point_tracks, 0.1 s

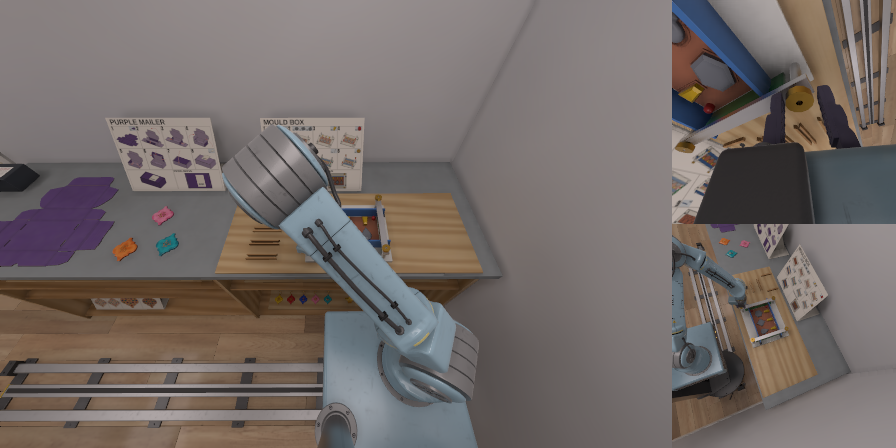R -72 65 755, 0 59 81, -33 76 -56, 33. Base. Head 0 54. Camera 741, 0 -59 -81
0: (310.4, 221.2, 0.658)
1: (316.6, 236.1, 0.769)
2: (310.6, 249.0, 0.740)
base: (0.000, 0.000, 0.000)
head: (-0.003, 0.942)

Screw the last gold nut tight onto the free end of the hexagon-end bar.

0: (307.6, 220.8, 0.657)
1: (310.5, 235.4, 0.770)
2: (312.0, 248.9, 0.739)
